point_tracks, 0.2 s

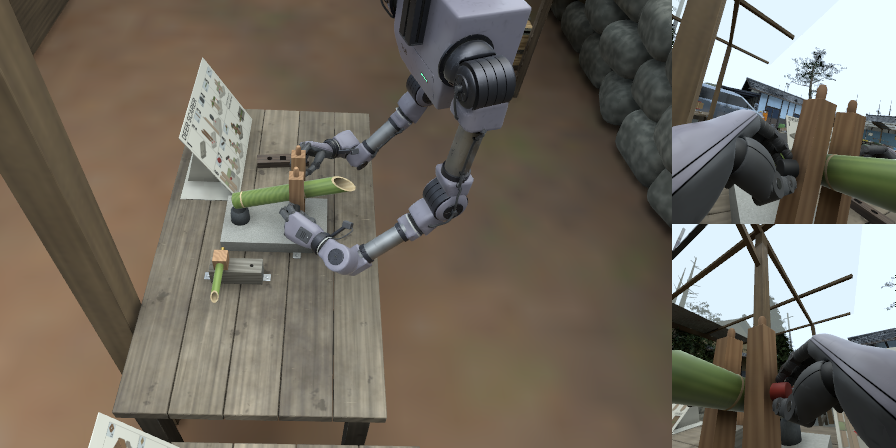R -106 -162 1634, -44 83 -35, -61 -56 -56, 18, tips 12 30 124, 22 63 125, 5 65 127, -12 43 56, -28 40 51. L -113 -39 1527, -23 -41 88, 84 37 40, 20, tips 12 -28 124, 22 -62 125, 5 -63 125, -12 -43 55, -28 -40 51. Base. Camera 1327, 5 -64 -76
0: (318.1, 139.5, 1.675)
1: (304.2, 173.8, 1.645)
2: (296.1, 166.0, 1.623)
3: (0.012, 0.030, 0.124)
4: (0.022, 0.063, 0.125)
5: (0.005, 0.065, 0.127)
6: (-0.012, 0.043, 0.056)
7: (-0.028, 0.040, 0.051)
10: (302.8, 227.0, 1.421)
11: (301.2, 212.0, 1.534)
12: (289.1, 206.7, 1.519)
13: (0.012, -0.028, 0.124)
14: (0.022, -0.062, 0.125)
15: (0.005, -0.063, 0.125)
16: (-0.012, -0.043, 0.055)
17: (-0.028, -0.040, 0.051)
base: (0.000, 0.000, 0.000)

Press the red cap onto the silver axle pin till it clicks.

0: (318.2, 139.3, 1.676)
1: (304.3, 173.6, 1.646)
2: (296.3, 166.0, 1.624)
3: (0.012, 0.030, 0.123)
5: (0.005, 0.065, 0.126)
7: (-0.027, 0.040, 0.051)
10: (302.7, 227.4, 1.421)
11: (301.1, 212.5, 1.535)
12: (289.1, 207.3, 1.519)
13: (0.012, -0.028, 0.123)
15: (0.005, -0.064, 0.125)
17: (-0.028, -0.041, 0.051)
